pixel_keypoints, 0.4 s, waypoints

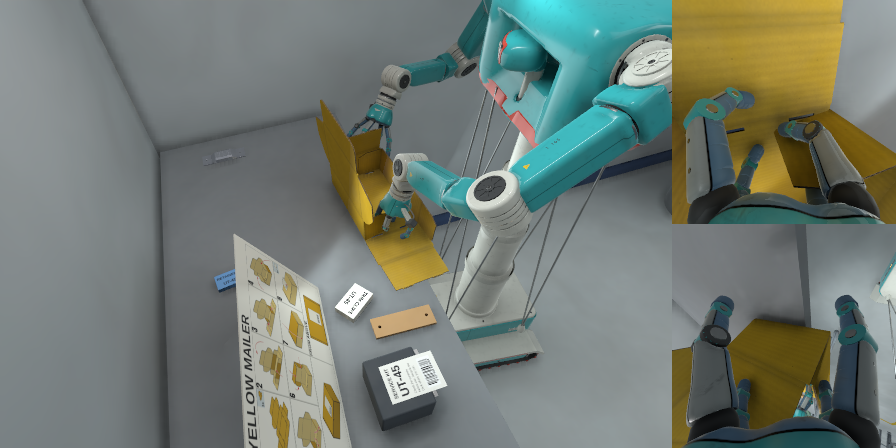R 100 -250 1289, -38 88 30, 80 47 -37, 126, tips 0 -72 123, 73 0 123, 0 74 122, -72 0 123. L 141 11 1136, -19 70 69, -46 56 -69, 31, tips 0 1 120, 48 0 120, 0 -44 121, -13 0 125. Base. Camera 891, -6 -66 -75

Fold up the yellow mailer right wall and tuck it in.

R546329498512370498550398498t500504500i495500500m500498501r504500500 L563465509547517512552506503t500491494i499500503m500498502r516500492 B500500500
